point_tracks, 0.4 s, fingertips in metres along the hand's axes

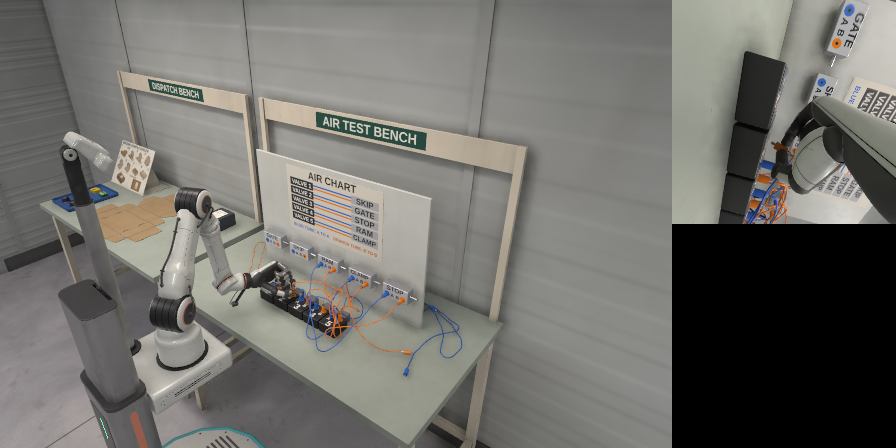R -172 272 1938, 92 38 -2, 24 -55 80, 0, tips 27 51 155, 26 80 157, 9 65 88, -14 62 79, -32 60 72. Base. Camera 2063, -2 -89 -46
0: (267.4, 277.0, 1.939)
1: (293.1, 289.7, 1.930)
2: (294.6, 286.5, 1.946)
3 thumb: (0.027, 0.051, 0.155)
4 index: (0.026, 0.080, 0.157)
5 middle: (0.009, 0.065, 0.088)
6 ring: (-0.014, 0.062, 0.079)
7 little: (-0.032, 0.060, 0.072)
base: (0.000, 0.000, 0.000)

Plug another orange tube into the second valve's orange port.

0: (267.5, 278.4, 1.939)
1: (293.2, 290.9, 1.925)
2: (294.7, 288.0, 1.942)
3 thumb: (0.029, 0.060, 0.151)
4 index: (0.028, 0.071, 0.152)
5 middle: (0.009, 0.065, 0.089)
6 ring: (-0.014, 0.062, 0.078)
7 little: (-0.031, 0.060, 0.072)
